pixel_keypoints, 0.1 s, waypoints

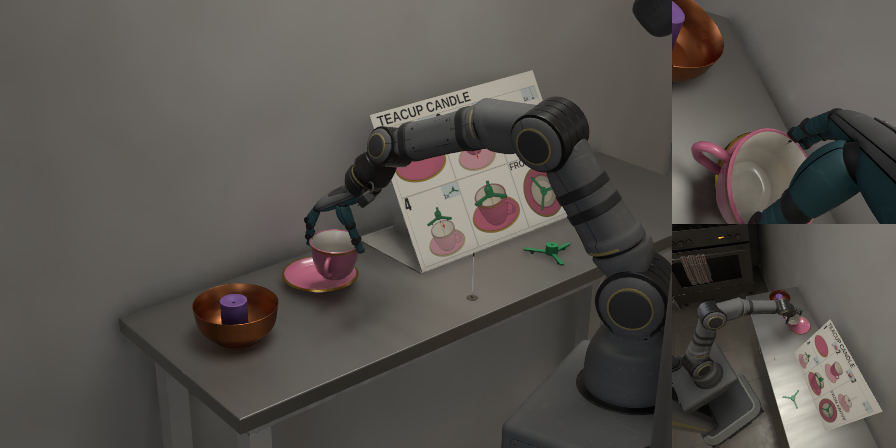R -5 33 1925, 3 91 41, -88 -17 44, 81, tips 12 -12 103, 18 82 105, 3 83 105. Base. Camera 940, -2 -91 -42

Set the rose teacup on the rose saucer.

R483418522507520524464506520t501533504i499478501m500491500 B500500500
